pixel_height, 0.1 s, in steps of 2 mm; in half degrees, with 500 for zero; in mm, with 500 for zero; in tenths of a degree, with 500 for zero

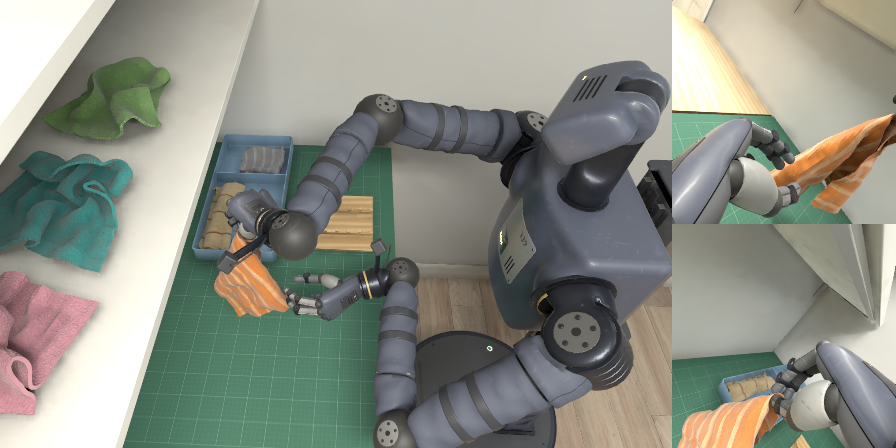R -178 710 562, -24 93 29, -54 -37 76, 0, tips 17 42 123, 23 56 125, 7 54 125, -10 43 56, -22 42 51. L -84 854 524, -87 24 43, 45 0 89, 22, tips 15 -28 125, 23 -65 126, 6 -66 126, -10 -40 66, -21 -40 59. Base. Camera 1840, 0 78 63, 100 0 0

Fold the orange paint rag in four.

R241227566500500500501t500508497i499495498m500496498r500500500l500500500 L294286493t500500500i500500500m500500500l500500499 B500500500
